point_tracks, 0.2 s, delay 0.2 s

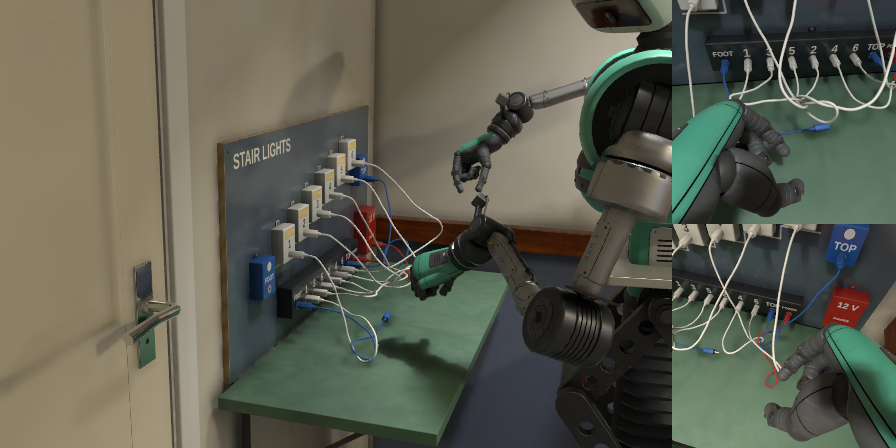R 303 -85 1807, -10 95 -29, -91 3 40, 14, tips 14 26 124, 15 67 126, 6 43 74, -10 40 66, -21 39 59. L 189 129 1562, 10 65 76, 99 3 -16, 14, tips 15 -26 125, 15 -67 125, 7 -43 74, -10 -40 66, -21 -39 59. Base. Camera 1389, 1 -97 -23
0: (471.1, 137.1, 1.842)
1: (475.8, 185.4, 1.800)
2: (461.1, 186.1, 1.814)
3: (0.014, 0.026, 0.124)
4: (0.015, 0.067, 0.126)
5: (0.006, 0.043, 0.074)
6: (-0.010, 0.040, 0.066)
7: (-0.021, 0.039, 0.059)
10: (430.7, 250.7, 1.472)
11: (440.1, 289.1, 1.560)
12: (422.4, 288.3, 1.565)
13: (0.015, -0.026, 0.125)
14: (0.015, -0.067, 0.125)
15: (0.007, -0.043, 0.074)
16: (-0.010, -0.040, 0.066)
17: (-0.021, -0.039, 0.059)
base: (0.000, 0.000, 0.000)

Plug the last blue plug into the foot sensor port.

0: (476.3, 141.9, 1.848)
1: (482.0, 190.5, 1.808)
2: (466.9, 190.9, 1.819)
3: (0.015, 0.026, 0.124)
5: (0.006, 0.044, 0.074)
10: (433.5, 253.3, 1.484)
11: (442.8, 291.1, 1.572)
12: (425.2, 290.1, 1.578)
15: (0.007, -0.044, 0.074)
16: (-0.010, -0.040, 0.067)
17: (-0.021, -0.040, 0.058)
